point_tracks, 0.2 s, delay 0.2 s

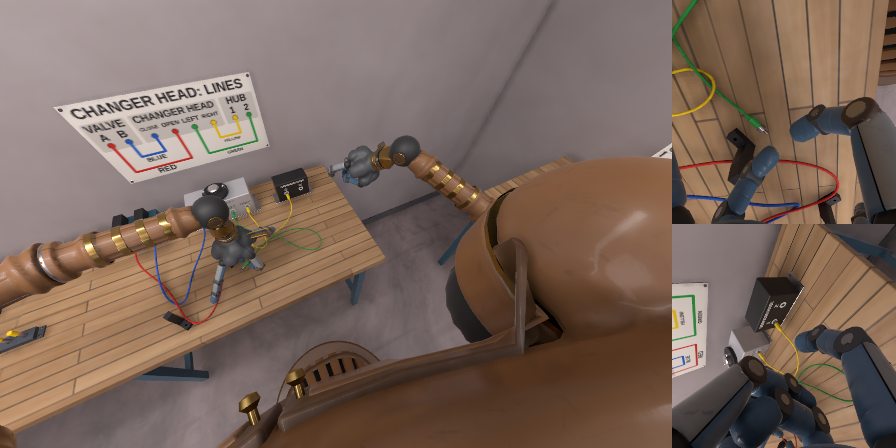R 14 -185 837, -62 5 78, 5 100 -3, 0, tips 0 28 136, 30 0 179, 0 -25 92, -30 0 179. L -304 136 774, 0 58 81, 89 38 -27, 24, tips 0 22 163, 146 0 157, 0 -22 163, -146 0 158. Base. Camera 808, 0 -58 -81
0: (361.6, 165.4, 0.743)
1: (338.6, 170.9, 0.837)
2: (338.8, 176.2, 0.837)
3: (0.000, 0.028, 0.136)
4: (0.030, 0.000, 0.179)
5: (0.000, -0.025, 0.092)
6: (-0.030, 0.000, 0.179)
10: (234.2, 244.8, 0.676)
11: (251.9, 265.1, 0.768)
12: (241.9, 259.7, 0.780)
13: (0.000, 0.022, 0.163)
14: (0.146, 0.000, 0.157)
15: (0.000, -0.022, 0.163)
16: (-0.146, 0.000, 0.158)
base: (0.000, 0.000, 0.000)

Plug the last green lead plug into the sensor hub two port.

0: (361.7, 165.4, 0.743)
1: (338.6, 170.9, 0.837)
2: (338.9, 176.2, 0.837)
3: (0.000, 0.034, 0.122)
5: (0.000, -0.023, 0.104)
6: (-0.030, 0.000, 0.178)
10: (232.7, 244.6, 0.689)
11: (249.5, 265.5, 0.778)
12: (241.2, 258.4, 0.794)
14: (0.145, 0.000, 0.158)
